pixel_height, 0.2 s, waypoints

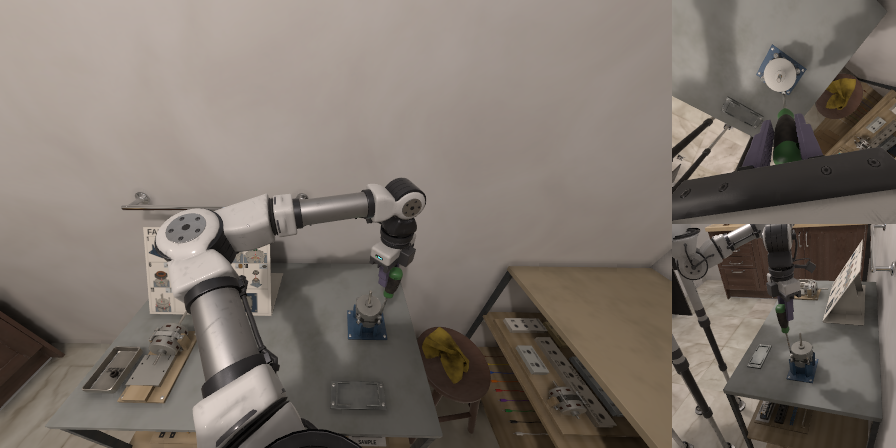R 129 436 378, 0 100 0, 71 0 71, 29. Base. Camera 707, 0 58 81, 100 0 0

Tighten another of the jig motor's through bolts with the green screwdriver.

R387276271500438500491 B500500500
